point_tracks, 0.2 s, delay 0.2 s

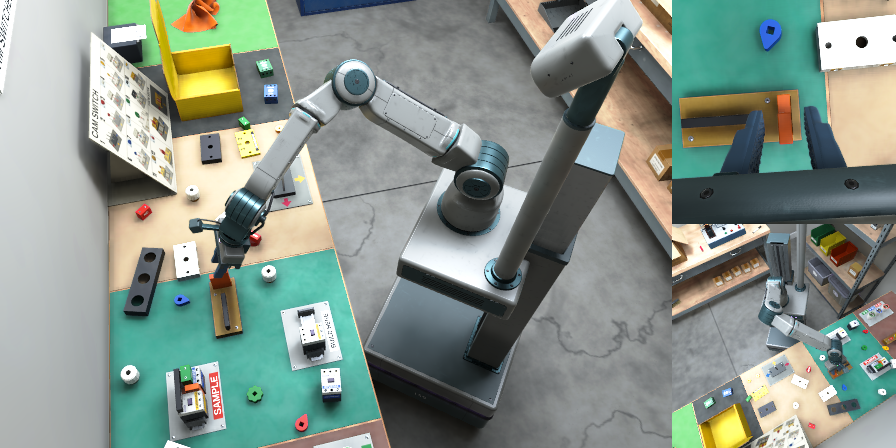R -281 100 1337, -41 60 69, -24 -80 55, 32. Base. Camera 1263, 0 -57 -82
0: (230.9, 235.9, 1.254)
1: (218.1, 274.6, 1.322)
2: (215.4, 256.1, 1.351)
base: (0.000, 0.000, 0.000)

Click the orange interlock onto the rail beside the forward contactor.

0: (232.7, 241.1, 1.272)
1: (219.8, 278.9, 1.340)
2: (217.3, 260.6, 1.369)
